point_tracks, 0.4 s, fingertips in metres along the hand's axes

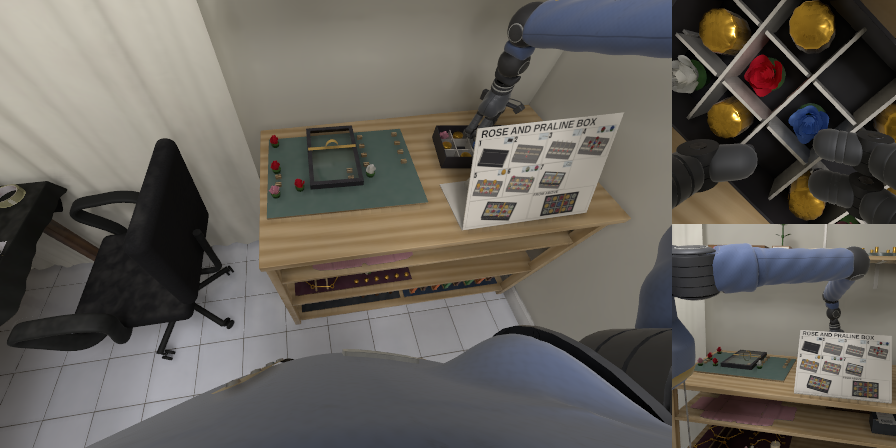R 529 -333 977, 14 44 89, -74 64 -20, 36, tips 0 -30 159, 15 29 160, -15 28 160. Base. Head -6 57. Camera 716, -1 -55 -84
0: (493.1, 103.8, 0.871)
1: (485.4, 126.9, 0.983)
2: (475.7, 135.7, 0.972)
3 thumb: (0.000, -0.030, 0.159)
4 index: (0.015, 0.029, 0.160)
5 middle: (-0.015, 0.028, 0.160)
base: (0.000, 0.000, 0.000)
head: (-0.103, 0.988)

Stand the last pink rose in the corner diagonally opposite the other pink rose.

0: (466.2, 108.9, 0.856)
1: (461.0, 132.8, 0.967)
2: (450.7, 141.2, 0.955)
4 index: (0.015, 0.028, 0.160)
head: (-0.101, 0.988)
